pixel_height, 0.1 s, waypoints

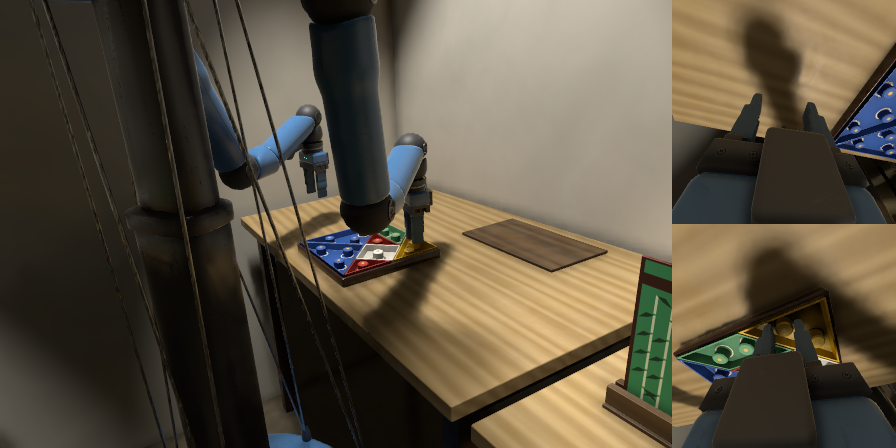R 159 440 1129, 1 100 0, 24 0 -97, 29. L -95 376 1414, 0 100 0, 52 0 -85, 60. Base. Camera 485, -3 33 94, 100 9 0

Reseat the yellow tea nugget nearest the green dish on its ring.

R414239035501501501500 L316190109 B500500500
